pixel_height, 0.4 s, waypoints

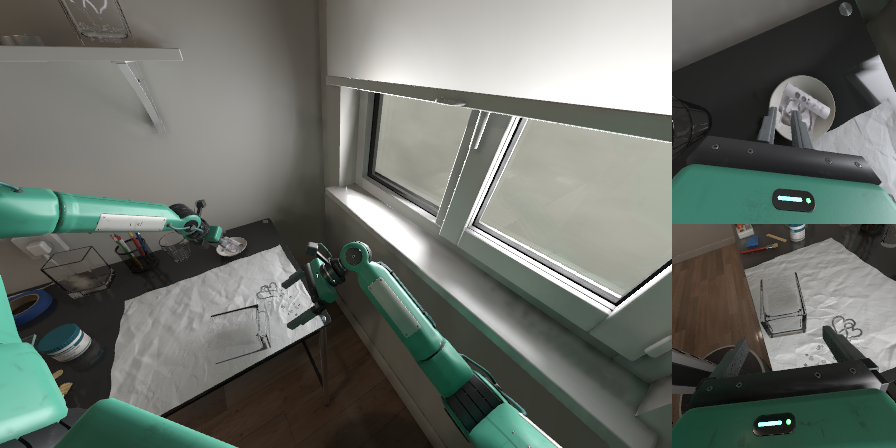R -116 499 337, -80 55 -25, -30 0 96, 110. L -431 556 623, 5 88 47, 100 -1 -9, 22. Camera 604, 0 60 80, 100 0 0

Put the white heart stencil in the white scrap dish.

R289302105500501500501 L214239079500500500500
